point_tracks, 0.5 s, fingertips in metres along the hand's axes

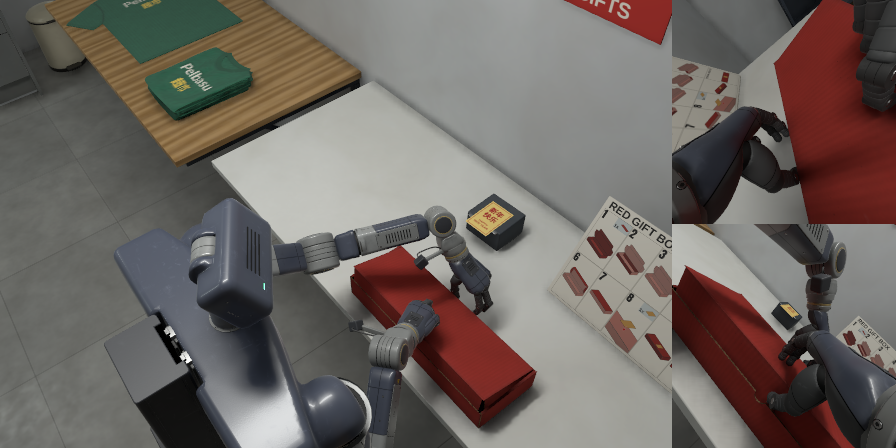R 195 243 1478, 24 40 88, 44 -85 27, 50, tips 16 15 124, 24 80 125, 6 80 125, -10 40 66, -22 39 59. L 333 196 1560, 8 67 74, -70 -49 52, 49, tips 17 -15 124, 24 -79 126, 6 -79 125, -10 -40 66, -21 -39 60. Base. Camera 1382, -7 -67 -74
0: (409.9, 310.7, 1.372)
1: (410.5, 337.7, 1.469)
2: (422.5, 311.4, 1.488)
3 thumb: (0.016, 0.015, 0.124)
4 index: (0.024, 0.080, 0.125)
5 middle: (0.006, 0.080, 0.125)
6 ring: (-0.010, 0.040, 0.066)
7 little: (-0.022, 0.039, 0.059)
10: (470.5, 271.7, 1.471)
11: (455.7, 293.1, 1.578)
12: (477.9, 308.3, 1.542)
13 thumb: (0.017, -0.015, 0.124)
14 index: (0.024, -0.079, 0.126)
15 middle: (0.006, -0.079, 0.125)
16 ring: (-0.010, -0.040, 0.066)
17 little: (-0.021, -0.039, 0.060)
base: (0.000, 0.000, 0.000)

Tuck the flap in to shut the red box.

0: (414.5, 305.9, 1.394)
1: (409.9, 340.7, 1.476)
2: (421.6, 318.4, 1.506)
3 thumb: (0.015, 0.018, 0.124)
4 index: (0.023, 0.078, 0.126)
6 ring: (-0.010, 0.040, 0.065)
7 little: (-0.021, 0.039, 0.059)
10: (470.9, 271.9, 1.471)
11: (456.1, 293.5, 1.577)
12: (478.1, 308.4, 1.542)
13 thumb: (0.020, -0.015, 0.125)
14 index: (0.024, -0.079, 0.125)
17 little: (-0.022, -0.039, 0.060)
